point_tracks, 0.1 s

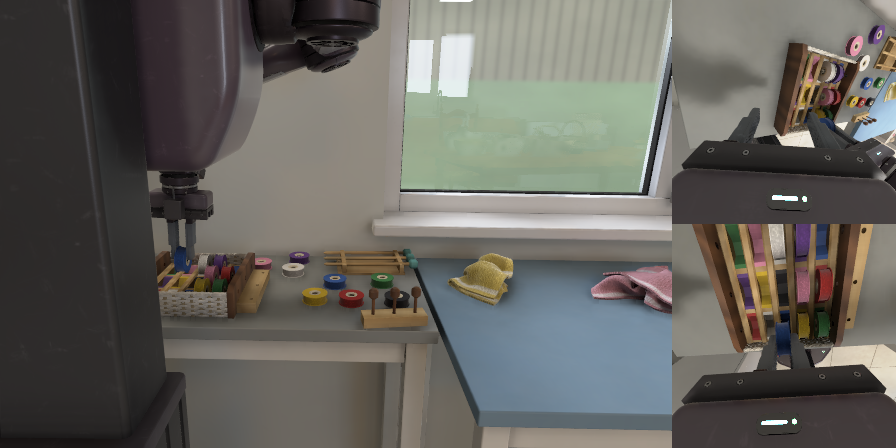R -296 55 902, -4 96 27, 100 5 0, 17. L -468 0 963, 46 86 23, 88 -47 -3, 68. Camera 411, 1 -96 -27
0: (179.2, 190.5, 0.869)
1: (172.4, 251.0, 0.902)
2: (191.7, 251.9, 0.901)
10: (74.1, 171.7, 0.936)
11: (127.1, 212.8, 0.962)
12: (89.9, 232.9, 0.965)

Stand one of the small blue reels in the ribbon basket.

0: (176.8, 194.1, 0.866)
1: (176.2, 255.1, 0.898)
2: (186.7, 255.3, 0.897)
10: (68.5, 172.3, 0.930)
11: (121.9, 213.0, 0.952)
12: (87.0, 233.1, 0.963)
